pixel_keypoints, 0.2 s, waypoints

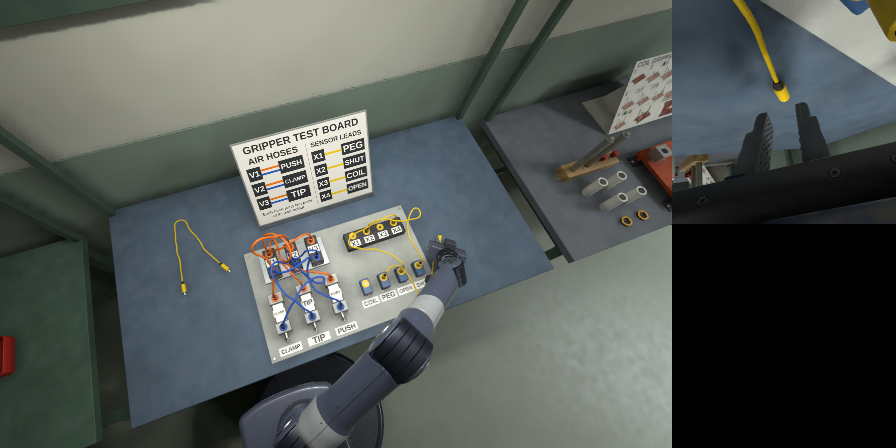R 352 63 1105, 18 -31 93, -95 -29 9, 25. Base. Camera 1086, 3 -39 -92

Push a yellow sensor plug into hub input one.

R608545517610527515597521515 B500500500
